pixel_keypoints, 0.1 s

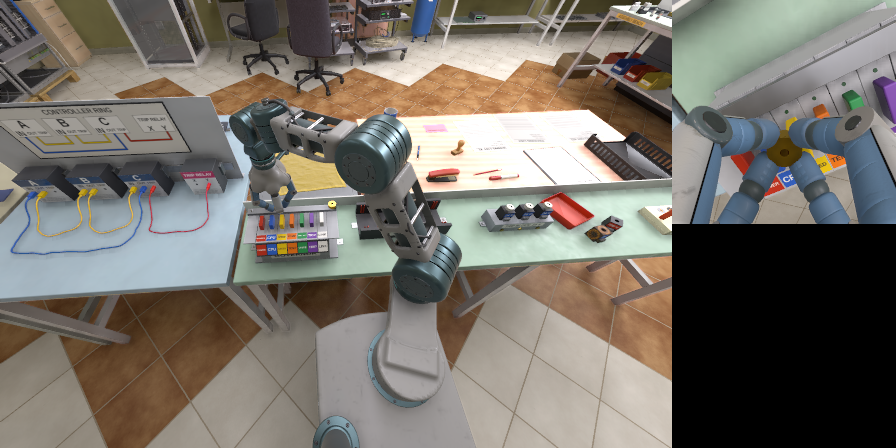R -177 -57 716, 0 59 80, 38 74 -55, 18, tips 0 -18 156, 19 0 157, 0 19 157, -19 0 157. Base. Camera 738, 0 -59 -81

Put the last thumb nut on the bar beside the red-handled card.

R414420512423463503427469517t500517491i474500485m500474485r525500485
